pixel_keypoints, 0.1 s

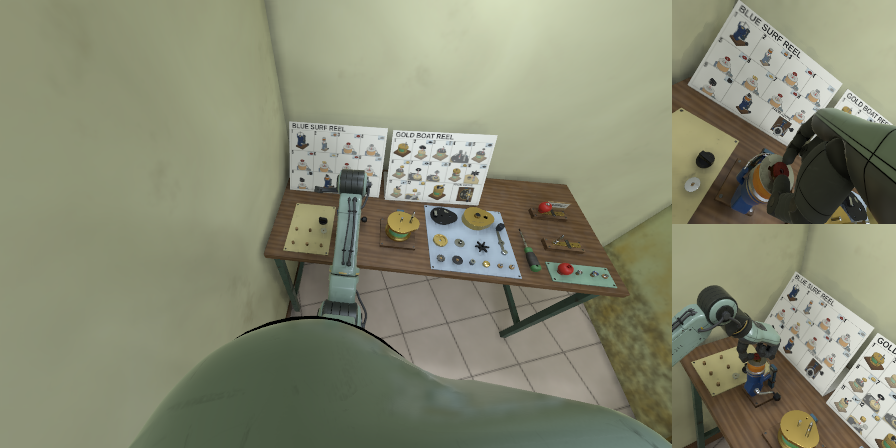R 52 -73 918, 0 58 82, 22 -80 56, 9, tips 23 36 128, 24 74 131, 8 54 76, -14 52 67. Camera 884, 0 -60 -80

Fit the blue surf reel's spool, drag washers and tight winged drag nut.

R515433506514472509514467502t500503499i501496498m500499500r500500500
